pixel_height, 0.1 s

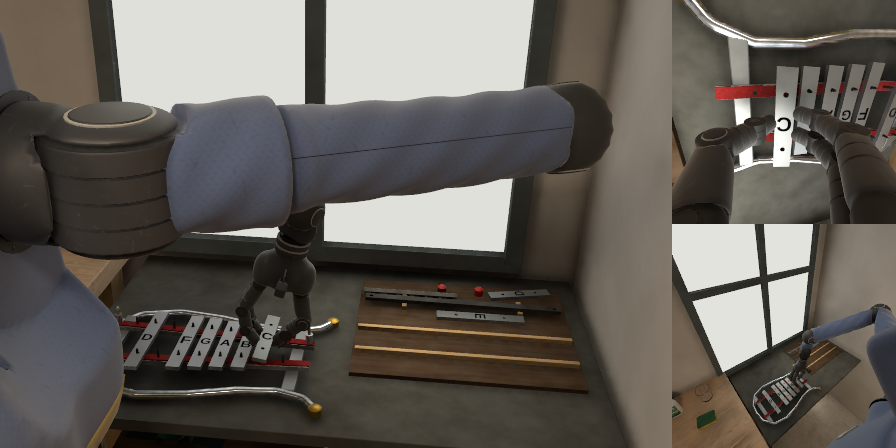R -114 761 1191, -25 97 3, -96 -25 11, 19, tips 0 -21 176, 15 20 178, -15 20 178. Base. Camera 827, 1 41 91, 100 -2 0

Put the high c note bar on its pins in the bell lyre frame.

R267334064499499500485t500521491i500483494m500485494 B500500500
